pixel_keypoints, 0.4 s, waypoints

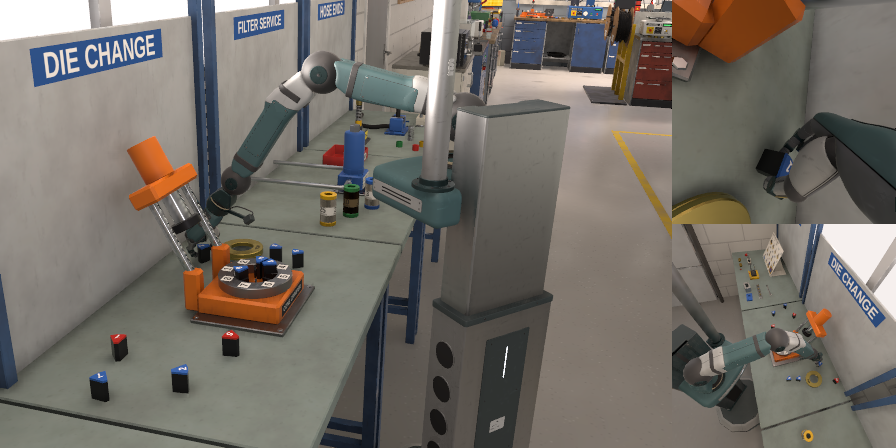R -358 70 1830, -8 62 78, -84 38 -39, 20, tips 15 22 124, 16 70 125, 7 45 63. Base. Camera 754, 3 -94 -35

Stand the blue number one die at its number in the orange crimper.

R364496500375532501359543499t500495500i500505500m500499508 B500500500
